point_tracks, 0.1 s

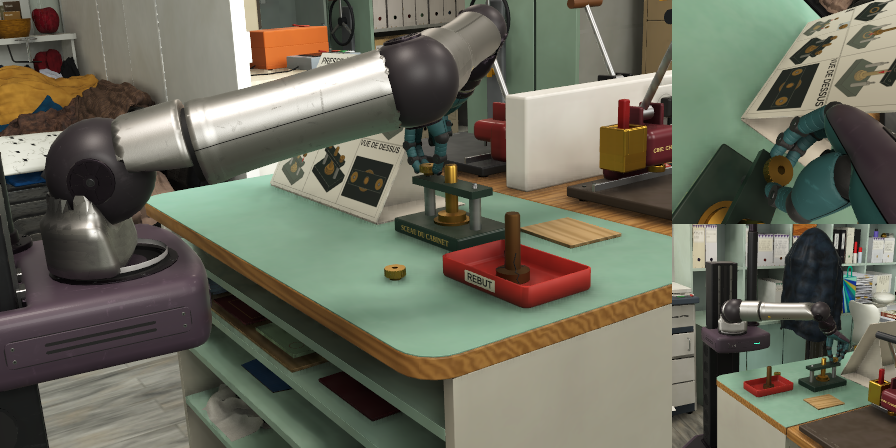R 150 -95 1332, 8 97 25, -53 -17 83, 21, tips 14 29 124, 24 65 125, 6 65 125, -10 40 62, -21 40 55. Camera 382, -7 -96 -27
0: (424.5, 89.3, 1.302)
1: (436.4, 165.6, 1.315)
2: (420.4, 162.8, 1.349)
3: (0.014, 0.029, 0.124)
4: (0.024, 0.065, 0.125)
5: (0.006, 0.065, 0.125)
6: (-0.010, 0.040, 0.062)
7: (-0.021, 0.040, 0.055)

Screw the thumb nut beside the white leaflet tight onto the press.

0: (424.5, 89.3, 1.300)
1: (428.2, 165.8, 1.319)
2: (427.0, 162.6, 1.344)
3: (0.017, 0.055, 0.114)
4: (0.022, 0.053, 0.121)
5: (0.006, 0.053, 0.120)
6: (-0.010, 0.040, 0.059)
7: (-0.021, 0.039, 0.054)
